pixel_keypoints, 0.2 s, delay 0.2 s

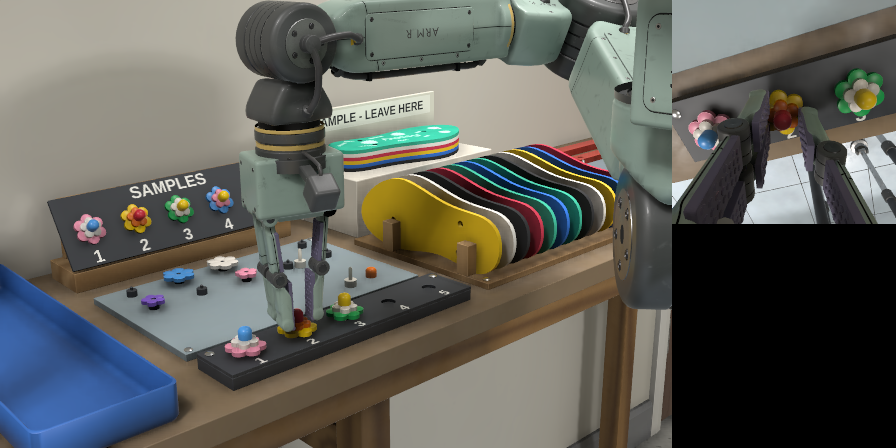R -37 75 842, 3 96 29, 92 -14 37, 21. Base. Camera 357, -3 -96 -29

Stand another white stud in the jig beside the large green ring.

R456412497443600498479590496 B500500500
